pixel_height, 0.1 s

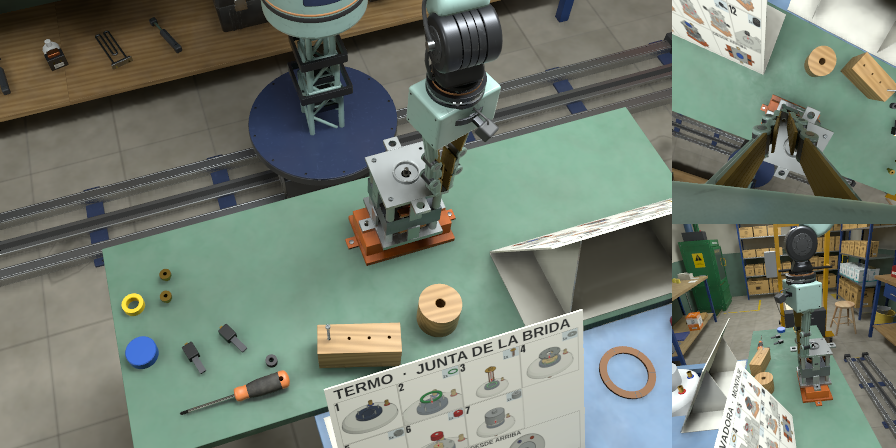R 155 1065 763, 0 100 0, -84 0 -54, 15. Base. Camera 1286, -2 85 53, 100 3 0

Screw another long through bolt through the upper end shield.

R439178220500459500500 B500500500
